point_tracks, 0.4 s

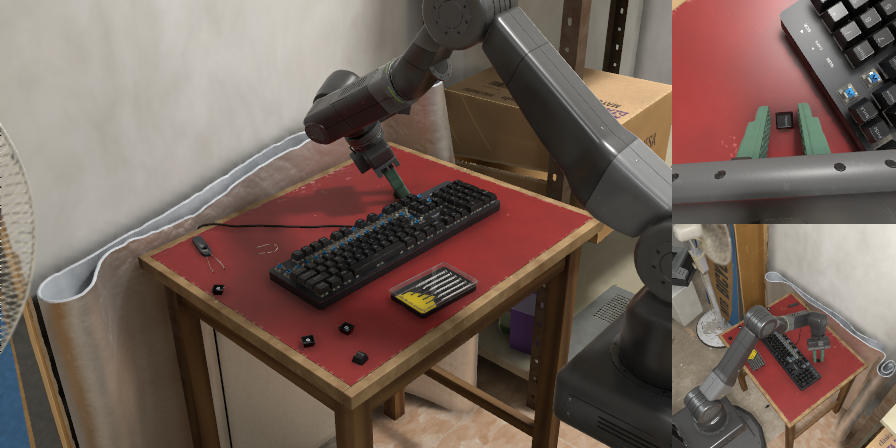R 121 -69 1514, 50 69 52, 24 47 -85, 27. Base. Camera 710, -5 -87 -49
0: (368.2, 139.8, 1.452)
1: (394.7, 181.6, 1.534)
2: (402.3, 192.1, 1.495)
base: (0.000, 0.000, 0.000)

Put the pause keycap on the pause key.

0: (368.3, 139.6, 1.452)
1: (395.8, 183.0, 1.529)
2: (401.1, 190.3, 1.501)
